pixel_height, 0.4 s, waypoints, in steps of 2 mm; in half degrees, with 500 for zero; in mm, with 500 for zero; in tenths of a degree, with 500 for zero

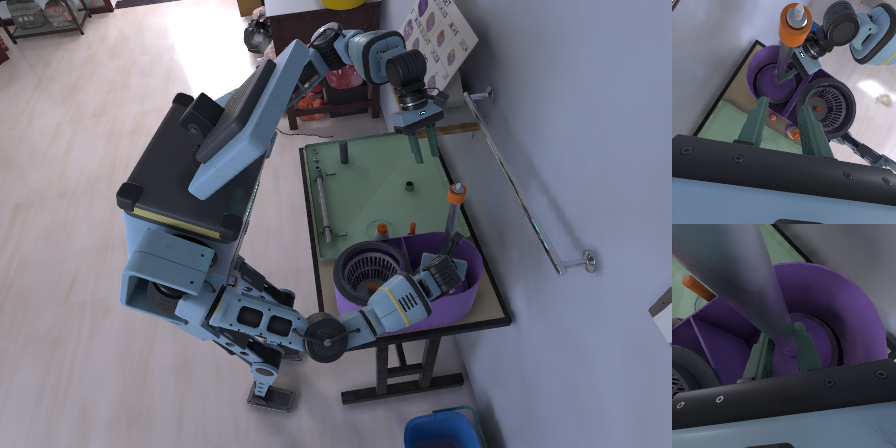R 223 1052 712, 20 70 68, 96 1 -29, 24. L 164 755 815, 24 87 -44, -88 0 -48, 35. Base. Camera 1959, -6 77 63, 100 7 0

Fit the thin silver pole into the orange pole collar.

R443258454500500500477 L402152575516509506500 B500500500
